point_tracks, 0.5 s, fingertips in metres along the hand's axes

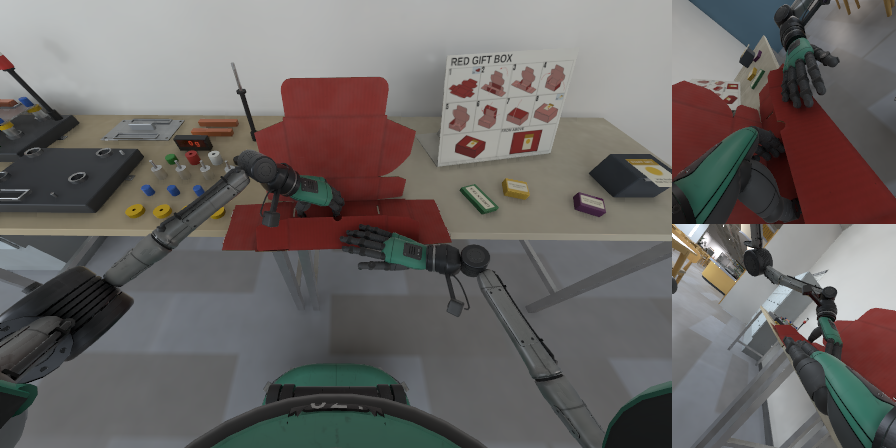R 90 103 567, -52 35 78, -81 -50 -31, 29, tips 56 104 74, 27 143 97, 4 153 102, -17 144 98, -41 125 82. L -44 -25 596, -1 41 91, -99 11 -6, 69, tips 13 -5 124, 18 -89 125, 4 -89 125, -13 -90 122, -28 -91 109. Base. Head 0 45. Camera 1276, 0 -61 -80
0: (406.9, 252.1, 0.473)
1: (377.8, 268.0, 0.575)
2: (363.1, 259.4, 0.560)
3 thumb: (0.056, 0.104, 0.074)
4 index: (0.027, 0.143, 0.097)
5 middle: (0.004, 0.153, 0.102)
6 ring: (-0.017, 0.144, 0.098)
7 little: (-0.041, 0.125, 0.082)
10: (315.4, 188.5, 0.486)
11: (301.7, 215.2, 0.593)
12: (335.0, 211.7, 0.598)
13 thumb: (0.013, -0.005, 0.124)
14 index: (0.018, -0.089, 0.125)
15 middle: (0.004, -0.089, 0.125)
16 ring: (-0.013, -0.090, 0.122)
17 little: (-0.028, -0.091, 0.109)
base: (0.000, 0.000, 0.000)
head: (0.001, 0.785)

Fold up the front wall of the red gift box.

0: (404.8, 252.4, 0.485)
1: (377.8, 270.4, 0.584)
2: (363.0, 261.6, 0.571)
6 ring: (-0.018, 0.144, 0.098)
7 little: (-0.040, 0.101, 0.102)
10: (315.3, 192.2, 0.497)
11: (301.7, 218.3, 0.602)
12: (334.5, 215.1, 0.608)
13 thumb: (0.015, -0.005, 0.124)
14 index: (0.021, -0.088, 0.126)
15 middle: (0.004, -0.088, 0.125)
